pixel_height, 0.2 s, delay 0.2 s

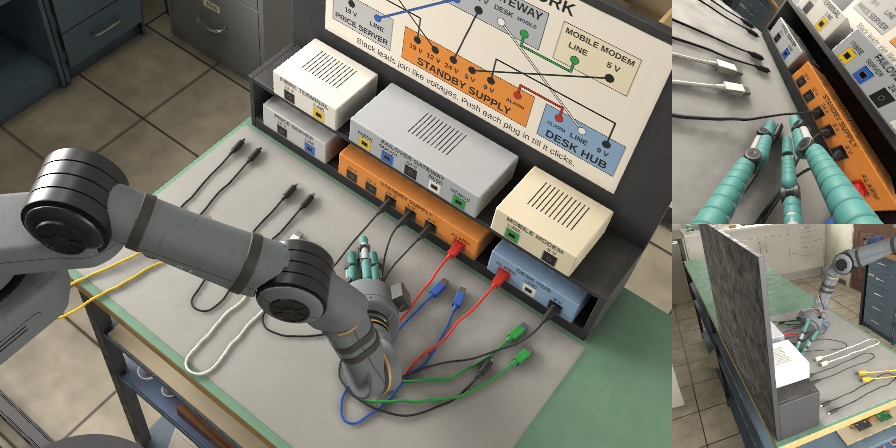R 92 1234 871, -1 34 94, 0 -94 34, 28. Base. Camera 1257, 3 80 60, 100 -4 0

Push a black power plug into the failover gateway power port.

R362255014499500499472
